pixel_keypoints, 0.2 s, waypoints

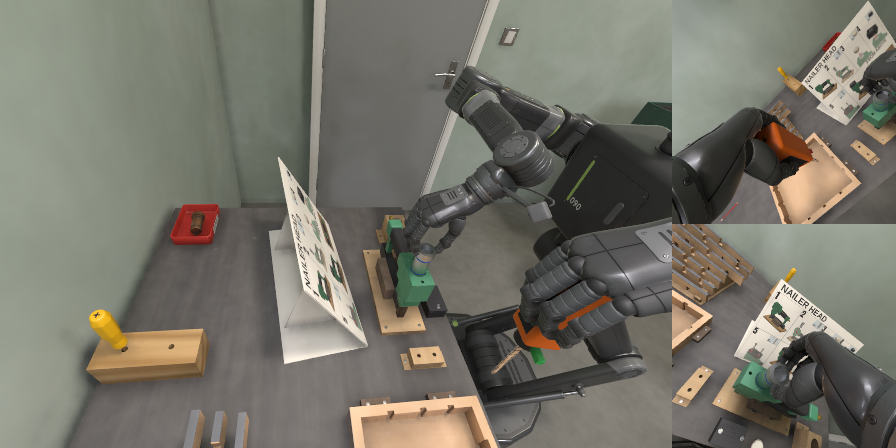R 179 47 590, -11 73 67, -99 -2 -14, 29, tips 15 23 125, 21 69 125, 4 66 125, -13 62 122, -28 64 109. L 235 90 313, -8 74 67, 99 12 -2, 36, tips 16 -21 125, 22 -71 125, 4 -72 125, -12 -65 122, -28 -68 109. Base. Camera 675, 8 -73 -67

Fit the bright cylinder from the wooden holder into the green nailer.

R610467508596537505580537508t501511498i500493498m500497499r500500500l500500500 L813500497742629498703622497t505459484i499525492m500515494r500500500l500500500 B500500500
